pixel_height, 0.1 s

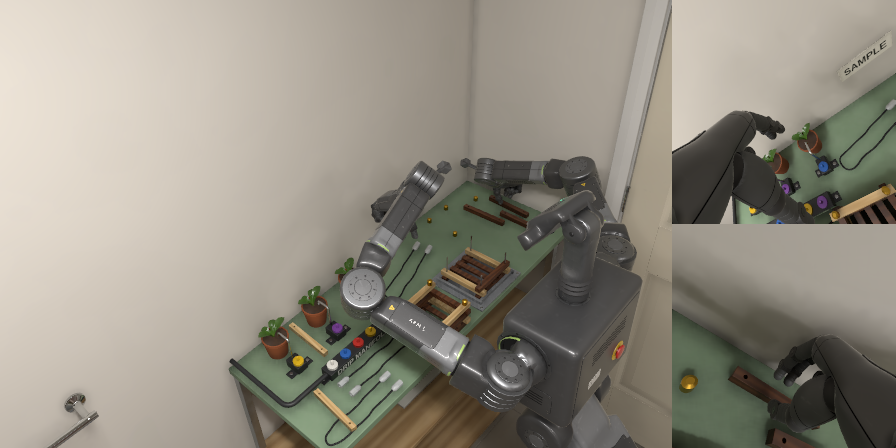R 436 1350 1723, 9 99 8, 74 -12 66, 24, tips 15 28 125, 24 66 125, 6 66 125, -10 40 66, -21 39 59. L 53 1063 1275, 0 100 0, 71 0 -70, 96, tips 15 12 123, 23 -106 124, 6 -106 125, -10 -40 66, -21 -39 60. Base. Camera 1391, -6 63 77, 100 10 0

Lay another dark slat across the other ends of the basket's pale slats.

R503200024500500500501t500500500i500500500m500500500r500500499l501500500 L396224328t500500500i500500500m500500500r500500500l500500500 B500500500
